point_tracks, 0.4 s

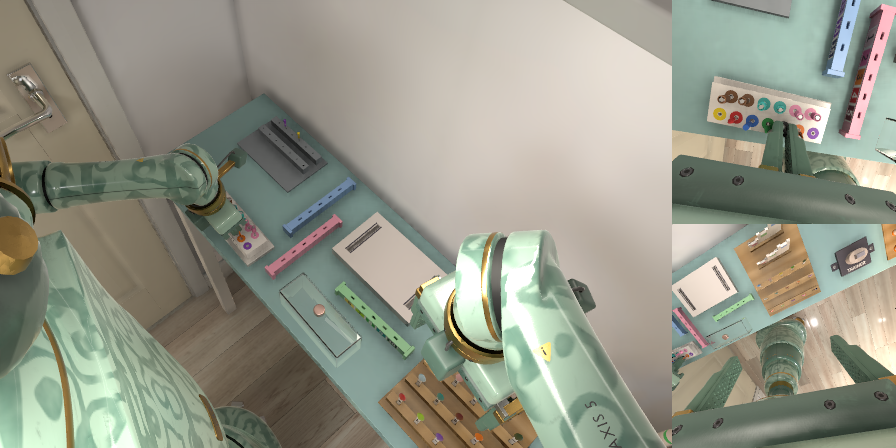R 122 149 568, -1 50 86, 48 76 -43, 110. L -192 4 1012, 16 38 91, 64 66 -39, 5. Base. Camera 932, 1 -50 -87
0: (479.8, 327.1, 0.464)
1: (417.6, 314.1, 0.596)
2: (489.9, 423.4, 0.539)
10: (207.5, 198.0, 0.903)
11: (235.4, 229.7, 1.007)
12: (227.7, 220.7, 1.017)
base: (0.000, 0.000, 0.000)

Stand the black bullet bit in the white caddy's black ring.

0: (479.8, 326.9, 0.464)
1: (417.7, 313.9, 0.596)
2: (489.9, 423.2, 0.540)
10: (207.8, 198.2, 0.904)
11: (236.7, 231.2, 1.007)
12: (226.9, 219.7, 1.020)
